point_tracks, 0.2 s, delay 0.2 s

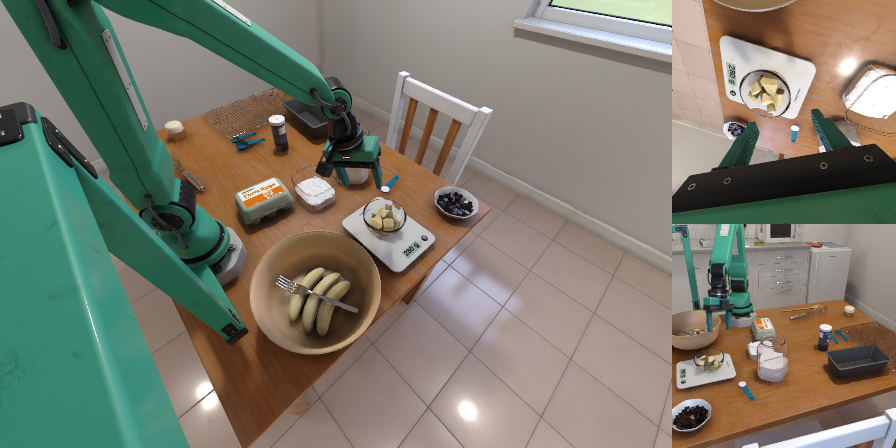R 63 -101 600, 31 51 80, -89 -13 43, 74. Camera 1330, 0 -62 -79
0: (347.7, 142.6, 0.503)
1: (379.8, 182.2, 0.579)
2: (343.4, 179.8, 0.620)

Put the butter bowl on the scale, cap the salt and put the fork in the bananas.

0: (348.1, 133.3, 0.487)
1: (381.0, 175.4, 0.563)
2: (343.5, 173.3, 0.603)
